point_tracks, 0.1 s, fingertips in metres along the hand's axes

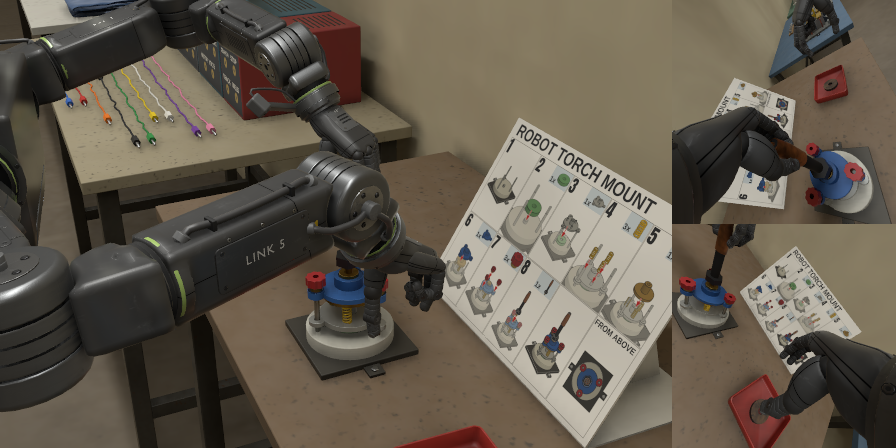R 66 95 892, 2 89 46, 71 -34 62, 60, tips 13 3 104, 20 75 105, 5 75 105, -9 34 56, -18 33 50. L 16 -39 1121, 4 89 45, -81 -23 53, 15, tips 13 -24 105, 18 -53 106, 3 -50 105, -10 -45 102, -23 -46 92. Base. Camera 715, -2 -89 -46
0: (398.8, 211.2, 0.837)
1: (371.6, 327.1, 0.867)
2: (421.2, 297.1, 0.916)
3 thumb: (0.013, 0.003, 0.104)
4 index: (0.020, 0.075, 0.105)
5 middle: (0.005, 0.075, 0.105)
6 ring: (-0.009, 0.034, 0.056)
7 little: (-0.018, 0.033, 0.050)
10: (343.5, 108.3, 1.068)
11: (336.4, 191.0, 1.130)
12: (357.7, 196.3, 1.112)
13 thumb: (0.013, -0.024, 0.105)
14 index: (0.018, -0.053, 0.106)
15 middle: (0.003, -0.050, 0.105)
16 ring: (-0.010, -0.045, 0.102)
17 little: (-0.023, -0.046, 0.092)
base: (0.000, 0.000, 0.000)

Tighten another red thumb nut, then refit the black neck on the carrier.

0: (398.7, 211.1, 0.837)
1: (371.3, 327.1, 0.867)
2: (421.1, 297.0, 0.916)
5 middle: (0.005, 0.076, 0.105)
7 little: (-0.018, 0.033, 0.049)
10: (343.2, 112.1, 1.070)
11: (340.6, 195.5, 1.129)
12: (352.8, 198.6, 1.118)
13 thumb: (0.016, -0.039, 0.101)
14 index: (0.017, -0.039, 0.101)
15 middle: (0.004, -0.048, 0.105)
